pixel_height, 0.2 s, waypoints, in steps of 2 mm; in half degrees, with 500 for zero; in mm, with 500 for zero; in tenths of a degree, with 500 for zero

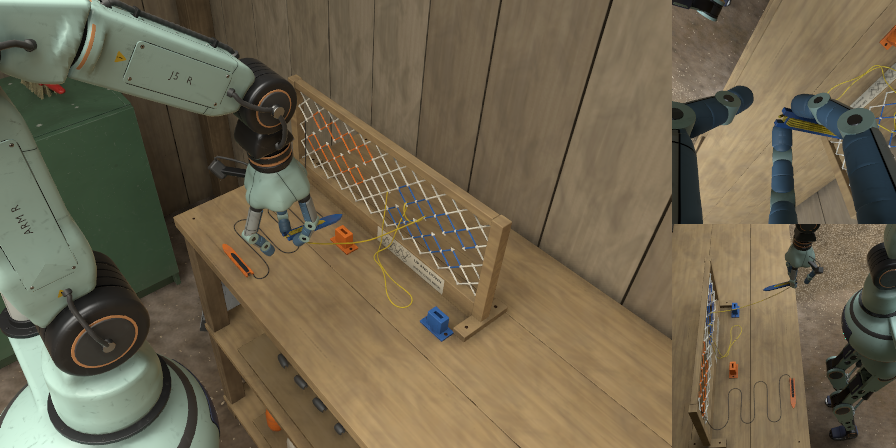R -82 632 666, 7 99 7, 74 -10 66, 30, tips 0 -36 147, 15 7 148, -15 7 148. Base. Camera 1742, -1 68 74, 100 1 0

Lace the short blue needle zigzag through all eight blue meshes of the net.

R283249543498498501485i493499498m507499498 B500500500
